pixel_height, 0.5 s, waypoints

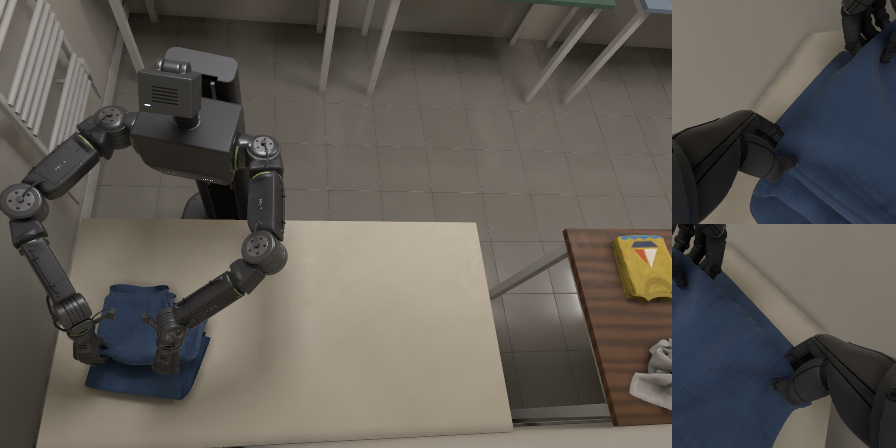R -483 1373 192, 5 99 16, 6 15 -99, 4, tips 17 36 102, 20 54 106, 4 52 105, -11 49 103, -23 49 91. L -309 1372 171, -1 99 16, 29 -15 95, 3, tips 17 -35 103, 20 -52 106, 4 -50 105, -11 -47 103, -23 -46 92. Base. Camera 1445, 11 91 41, 99 -12 0

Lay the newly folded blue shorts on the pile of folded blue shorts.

R100361060502501500496t500525486i497481492m500493497r500498499 L164369061500500500497t500474485i496518492m501509496r500502499l500499500 B500500500
